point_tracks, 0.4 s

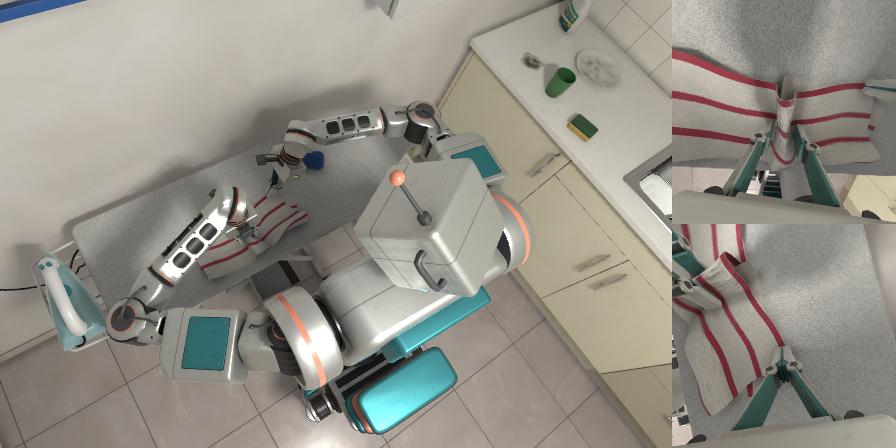R -204 -99 1387, -42 51 75, -51 -82 27, 0. L -262 34 1311, -3 32 95, 84 -51 20, 33. Camera 2141, 17 -40 -90
0: (282.6, 168.0, 1.297)
1: (271.3, 193.9, 1.384)
2: (268.2, 188.8, 1.390)
10: (239.1, 221.5, 1.198)
11: (254.0, 230.0, 1.316)
12: (238.1, 239.4, 1.306)

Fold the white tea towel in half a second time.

0: (290.6, 167.8, 1.306)
1: (279.0, 193.6, 1.393)
2: (275.8, 188.4, 1.398)
10: (239.3, 221.7, 1.201)
11: (254.5, 230.3, 1.319)
12: (238.6, 239.7, 1.309)
